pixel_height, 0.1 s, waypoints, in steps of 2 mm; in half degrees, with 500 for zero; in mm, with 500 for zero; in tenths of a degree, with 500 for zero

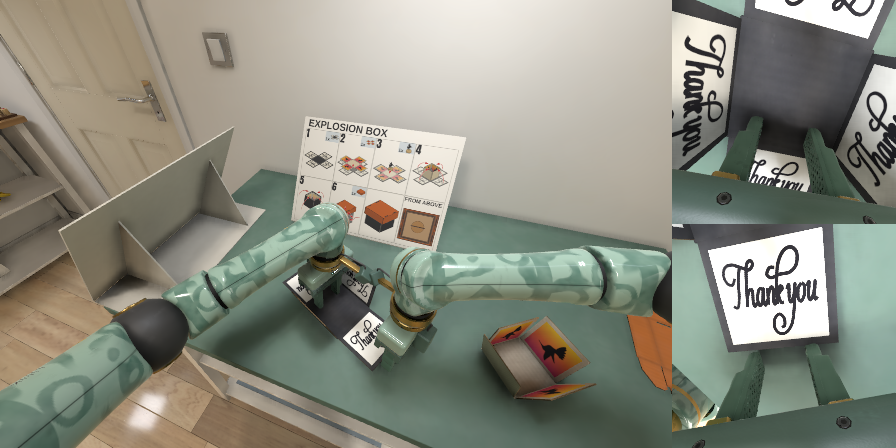R 110 510 213, -7 99 -10, 66 12 74, 39. L -20 513 342, -1 100 1, -71 0 -70, 40. Base. Camera 1326, 0 66 75, 100 0 0

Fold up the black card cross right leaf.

R393350410511499506501 L327298402498499500500 B500500500
